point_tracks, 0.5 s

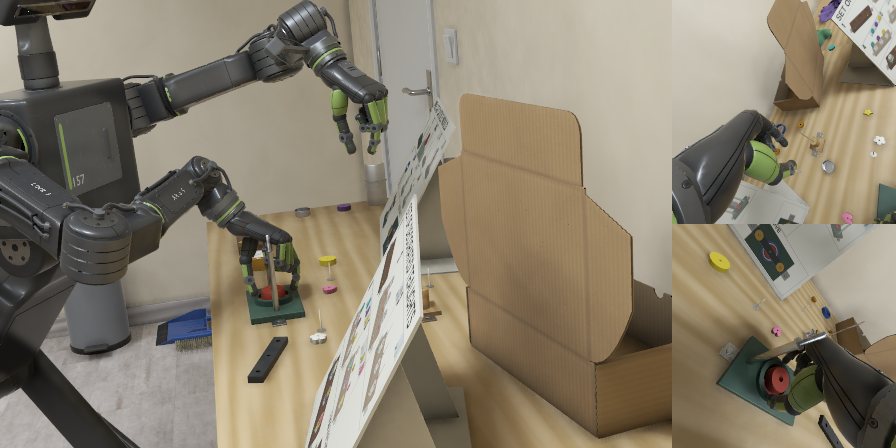R -106 106 1563, 12 99 7, 98 -13 12, 36, tips 15 12 125, 15 81 126, 6 45 68, -10 42 60, -22 40 54. L 41 -125 1460, 10 96 25, -80 -7 59, 13, tips 15 -27 124, 15 -66 125, 6 -44 75, -10 -40 66, -21 -39 59. Base. Camera 525, -10 -96 -25
0: (264.0, 215.2, 1.555)
1: (256.8, 286.9, 1.560)
2: (289.3, 282.3, 1.567)
3: (0.015, 0.012, 0.125)
4: (0.015, 0.081, 0.126)
5: (0.006, 0.045, 0.068)
6: (-0.010, 0.042, 0.060)
7: (-0.022, 0.040, 0.054)
10: (353.2, 69.7, 1.430)
11: (352.3, 144.8, 1.470)
12: (369.0, 145.2, 1.451)
13: (0.015, -0.027, 0.124)
14: (0.015, -0.066, 0.125)
15: (0.006, -0.044, 0.075)
16: (-0.010, -0.040, 0.066)
17: (-0.021, -0.039, 0.059)
base: (0.000, 0.000, 0.000)

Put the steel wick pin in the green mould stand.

0: (260.8, 190.3, 1.544)
1: (254.7, 262.3, 1.549)
2: (285.3, 258.1, 1.556)
3: (0.015, 0.014, 0.124)
4: (0.015, 0.080, 0.125)
5: (0.006, 0.044, 0.074)
6: (-0.010, 0.040, 0.066)
7: (-0.021, 0.039, 0.059)
10: (353.3, 69.7, 1.430)
11: (352.5, 144.8, 1.470)
12: (369.1, 145.2, 1.451)
17: (-0.021, -0.040, 0.059)
